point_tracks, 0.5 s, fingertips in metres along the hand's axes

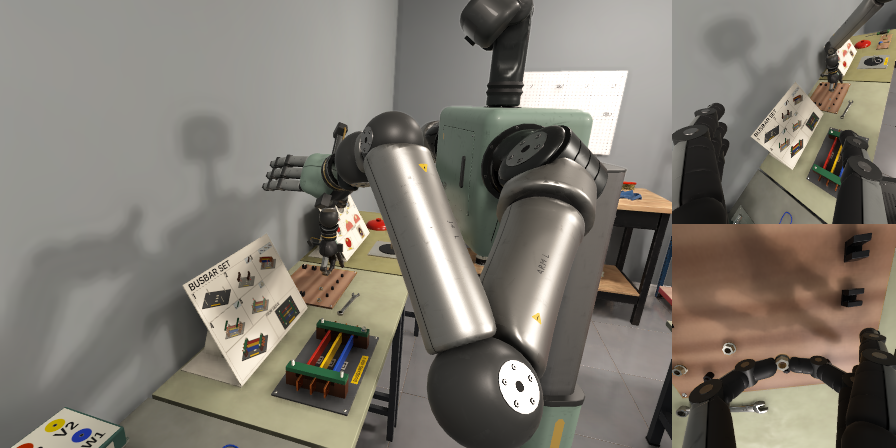R -27 196 1552, 0 95 31, 37 -29 88, 11, tips 0 -17 129, 23 88 140, 0 12 131, -23 88 141. L -55 -67 751, -39 9 91, 88 34 34, 126, tips 0 76 145, 23 -74 147, 0 -74 147, -23 -74 147. Base. Camera 1548, 1 -95 -31
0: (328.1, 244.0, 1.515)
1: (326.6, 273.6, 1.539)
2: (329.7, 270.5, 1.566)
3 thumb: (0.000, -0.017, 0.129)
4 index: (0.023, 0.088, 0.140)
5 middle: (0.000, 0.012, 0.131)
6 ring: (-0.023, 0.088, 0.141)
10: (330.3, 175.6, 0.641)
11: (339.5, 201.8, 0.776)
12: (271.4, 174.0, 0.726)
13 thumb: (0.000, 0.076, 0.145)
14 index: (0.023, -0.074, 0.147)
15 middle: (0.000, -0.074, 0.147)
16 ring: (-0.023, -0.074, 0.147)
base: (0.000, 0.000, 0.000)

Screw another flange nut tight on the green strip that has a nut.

0: (327.0, 235.0, 1.428)
1: (326.6, 266.0, 1.455)
2: (327.7, 263.9, 1.474)
3 thumb: (0.000, -0.012, 0.126)
4 index: (0.023, 0.086, 0.142)
5 middle: (0.000, 0.005, 0.127)
6 ring: (-0.023, 0.085, 0.142)
10: (330.7, 175.7, 0.641)
11: (339.9, 201.8, 0.776)
12: (271.8, 174.0, 0.726)
